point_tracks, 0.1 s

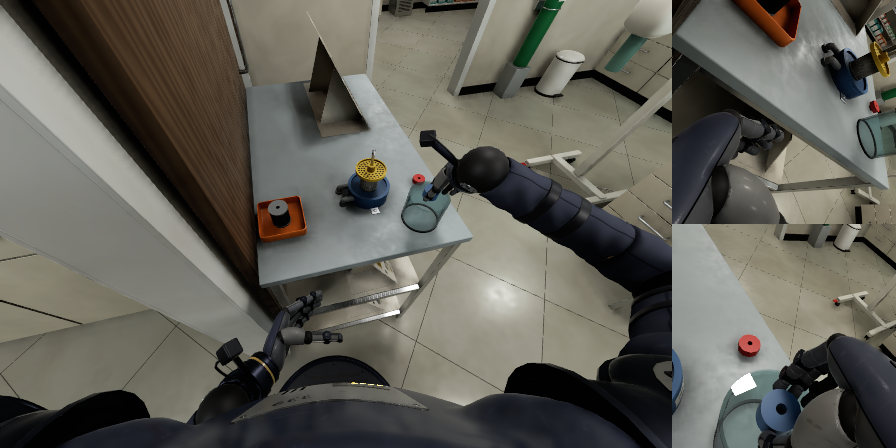R 241 -85 618, -23 41 88, 60 -65 46, 35, tips 15 20 125, 21 69 126, 4 69 126, -13 70 122, -27 70 109. L -21 185 503, 93 -17 33, 37 42 -83, 96, tips 15 12 123, 21 -106 124, 4 -106 125, -13 -107 122, -28 -104 102. Camera 573, 0 -57 -82
0: (464.5, 158.5, 0.512)
1: (426.7, 195.8, 0.606)
2: (436.0, 182.8, 0.631)
3: (0.015, 0.020, 0.125)
4: (0.021, 0.069, 0.126)
5: (0.004, 0.069, 0.126)
6: (-0.013, 0.070, 0.122)
7: (-0.027, 0.070, 0.109)
10: (264.4, 332.5, 0.464)
11: (335.2, 336.6, 0.455)
12: (315.8, 294.8, 0.551)
13: (0.015, 0.012, 0.123)
14: (0.021, -0.106, 0.124)
15: (0.004, -0.106, 0.125)
16: (-0.013, -0.107, 0.122)
17: (-0.028, -0.104, 0.102)

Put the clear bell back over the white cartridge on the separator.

0: (464.5, 158.7, 0.513)
1: (428.3, 193.8, 0.610)
2: (434.5, 185.1, 0.627)
3: (0.015, 0.031, 0.125)
4: (0.021, 0.063, 0.126)
5: (0.004, 0.069, 0.125)
6: (-0.013, 0.064, 0.122)
7: (-0.027, 0.066, 0.109)
10: (264.5, 332.4, 0.464)
11: (335.3, 336.5, 0.456)
12: (315.9, 294.8, 0.551)
